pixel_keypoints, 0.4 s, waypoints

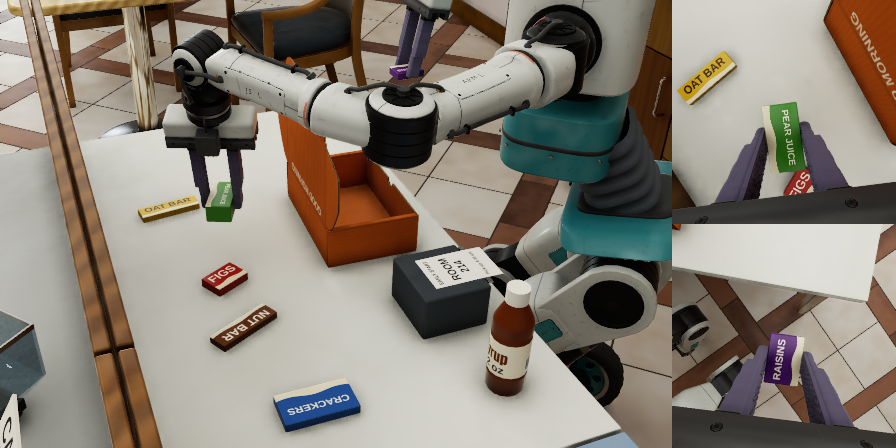R 144 -316 1676, -20 86 47, -38 -51 77, 40. L -178 -41 1301, 1 71 71, 100 3 -4, 39. Base. Camera 770, 0 -84 -55

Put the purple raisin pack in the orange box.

R584178499576273501564258498 L377372499403461499368460499 B512501576
